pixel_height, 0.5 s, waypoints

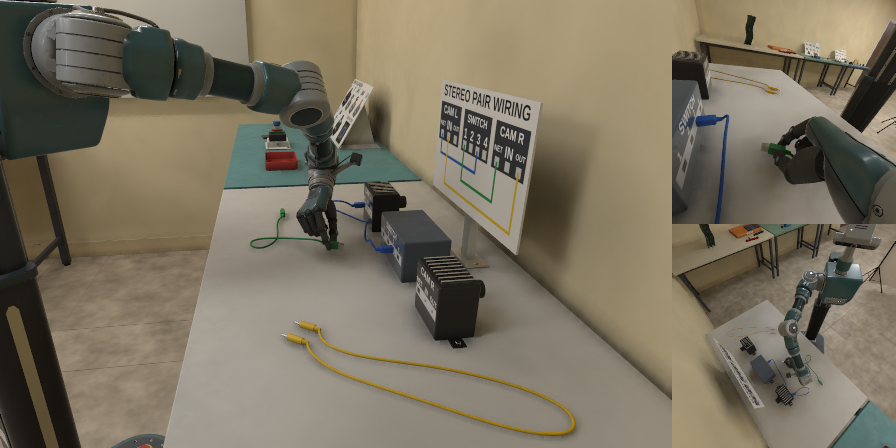R -11 437 970, 31 87 -39, -50 -20 -84, 0, tips 25 51 118, 23 72 128, 5 40 64, -10 38 59, -21 38 54. Base. Camera 463, 0 37 93, 100 0 0

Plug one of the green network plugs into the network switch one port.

R330237037538485489500t500510495i499489498m500500500r499500501l501500501 B500500500
